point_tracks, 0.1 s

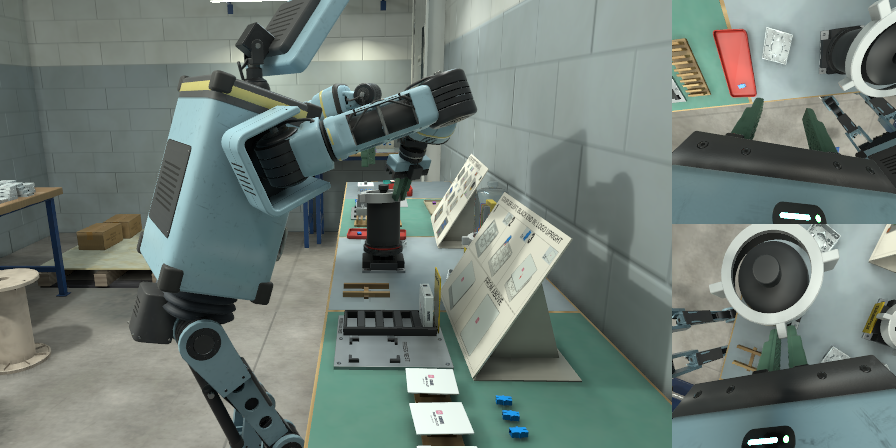R 174 -79 1450, -18 80 57, 88 -12 45, 11. L 104 -199 1676, 3 97 25, -38 24 -89, 56. Base. Camera 506, -1 -97 -24
0: (409.4, 156.3, 1.382)
1: (393.4, 195.0, 1.443)
2: (402.8, 193.9, 1.457)
10: (367.1, 122.5, 1.646)
11: (363.6, 162.3, 1.642)
12: (371.3, 159.2, 1.710)
base: (0.000, 0.000, 0.000)

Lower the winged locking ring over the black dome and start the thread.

0: (409.4, 159.1, 1.383)
1: (395.1, 197.3, 1.447)
2: (401.1, 196.6, 1.456)
10: (367.1, 122.5, 1.647)
11: (363.5, 162.3, 1.642)
12: (371.3, 159.1, 1.710)
